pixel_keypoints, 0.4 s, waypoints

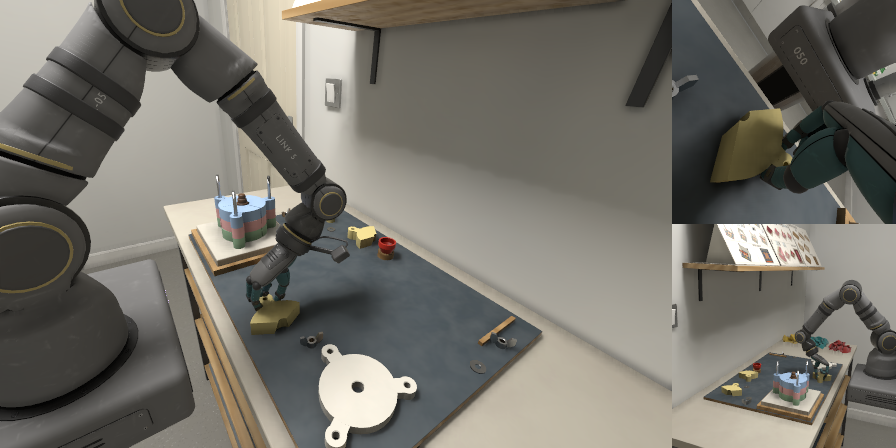R -123 144 540, -14 83 53, -79 24 -57, 10, tips 13 22 105, 13 53 106, 6 36 62. Base. Camera 409, 5 -89 -45

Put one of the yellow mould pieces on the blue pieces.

R432530493436607488426613498t503533486i506469483m500500495 B500500500
